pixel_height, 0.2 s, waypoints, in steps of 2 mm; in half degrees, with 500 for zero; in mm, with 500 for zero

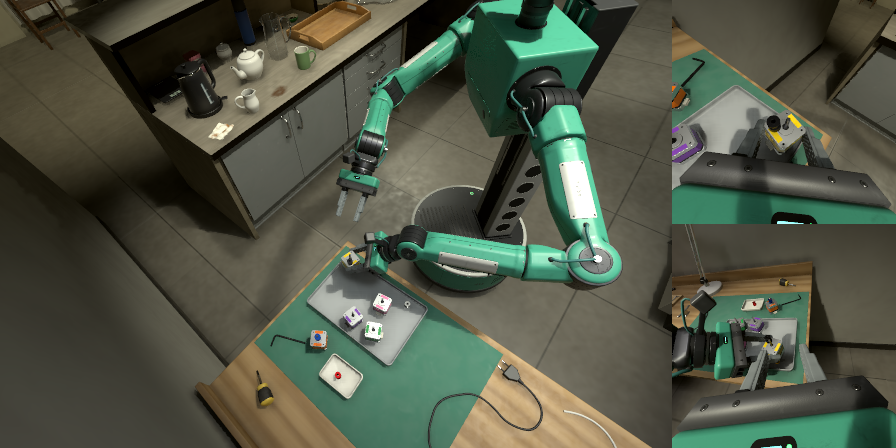R -40 751 559, -36 55 -76, -90 2 44, 45. L -36 853 468, -77 63 14, 18 0 98, 54. Camera 1735, -8 81 57, 100 10 0

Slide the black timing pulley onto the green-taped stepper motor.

R347214492 L351250446501519501490
